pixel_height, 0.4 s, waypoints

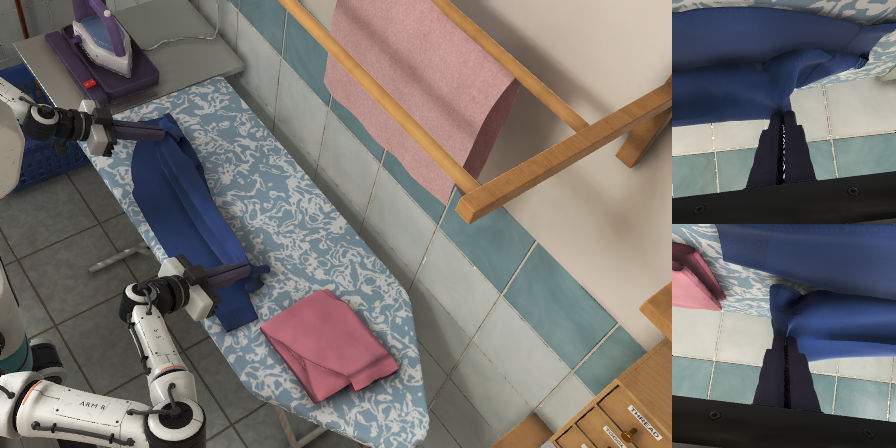R -11 1274 799, 68 41 60, -66 0 75, 2. L -233 1270 1147, 84 41 37, -41 1 91, 3. Base. Camera 1361, 12 80 59, 99 -14 0

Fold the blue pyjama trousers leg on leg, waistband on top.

R233277070508494493498 L149140073504506490497
